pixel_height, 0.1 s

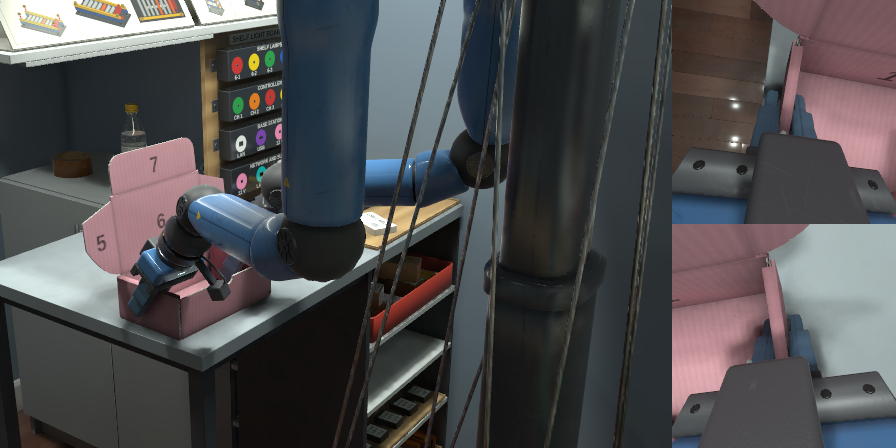R -173 604 1439, -43 83 35, 58 -4 82, 14. L -294 587 1264, -50 81 31, 57 4 82, 14. Base. Camera 627, 1 33 94, 100 -2 0

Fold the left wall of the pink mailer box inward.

R232275014504498502495 L139309031499499500495 B500500500
